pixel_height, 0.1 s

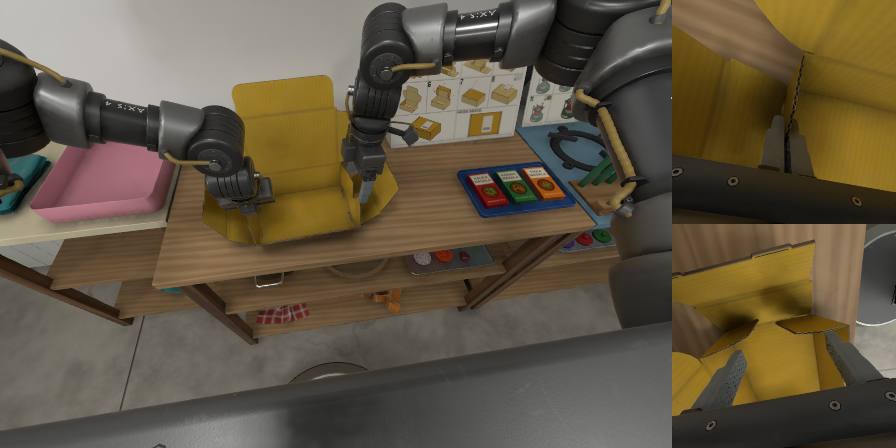R 49 450 431, -9 100 -2, 23 0 -97, 86. L -202 524 429, -10 89 45, 98 0 22, 3. Base. Head -8 55. Camera 568, 0 82 57, 100 0 0

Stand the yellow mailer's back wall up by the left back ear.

R356187106500501500500 L255203042499500500502
